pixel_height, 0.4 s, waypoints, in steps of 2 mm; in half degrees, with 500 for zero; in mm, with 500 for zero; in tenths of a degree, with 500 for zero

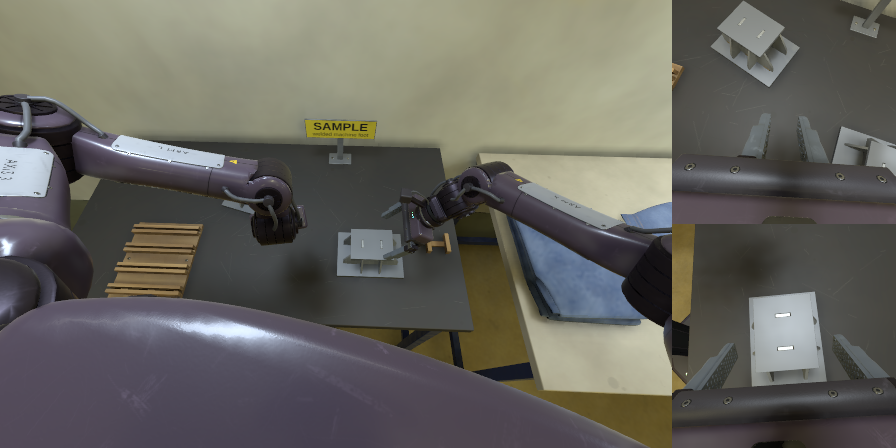R 134 672 356, -57 82 3, 4 -1 100, 110. L -131 608 368, -13 82 56, 98 0 22, 30. Base. Camera 1625, 0 87 50, 100 0 0

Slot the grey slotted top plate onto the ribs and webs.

R406220513499500500500 L281217509 B500500500
